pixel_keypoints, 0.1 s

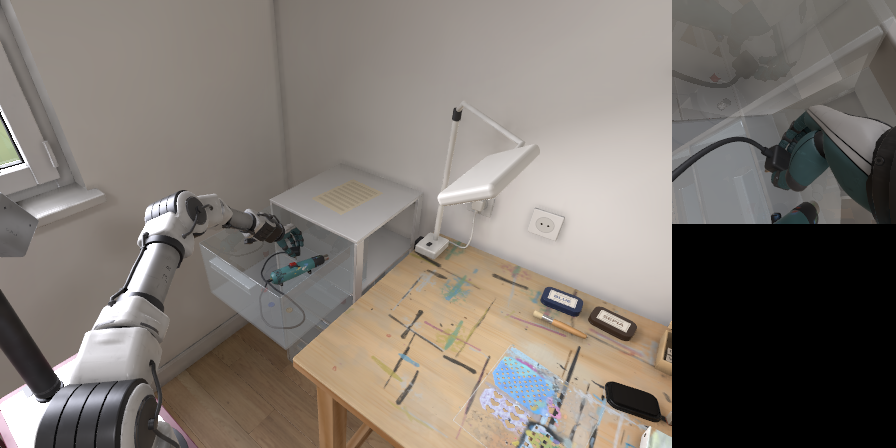R -153 92 1411, 39 73 56, 10 -64 76, 36, tips 13 21 124, 21 70 126, 4 73 125, -13 65 122. Camera 902, 0 -83 -56

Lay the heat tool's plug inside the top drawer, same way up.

R442500500456547495459527504t501490500i500512500m500511500r500517500
